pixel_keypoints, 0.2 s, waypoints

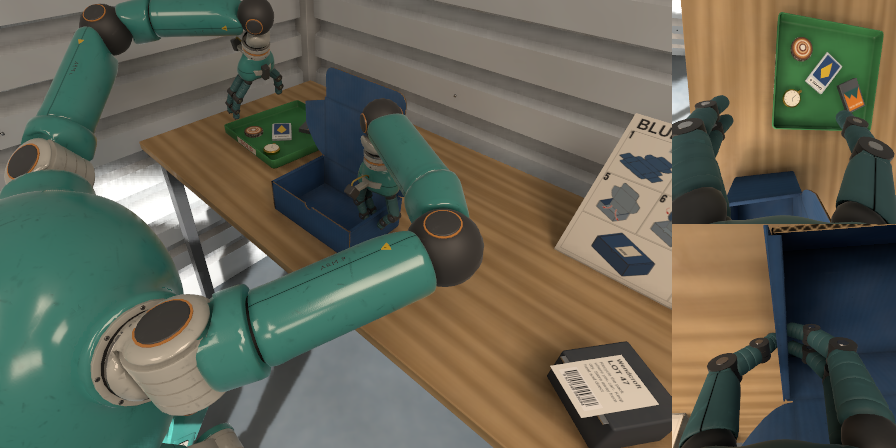R 86 -8 873, 3 73 69, -70 -48 54, 4, tips 0 -12 144, 12 9 145, -12 9 146. L -198 -309 1034, -16 45 88, 75 -52 41, 119, tips 0 69 146, 12 -68 147, -12 -67 147. Base. Camera 1424, 0 -76 -65

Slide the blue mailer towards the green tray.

R542424500543496502536490498t500517492i500488495m500484493 L420257500443297502396332499t500500500i500500500m500499500 B542530498
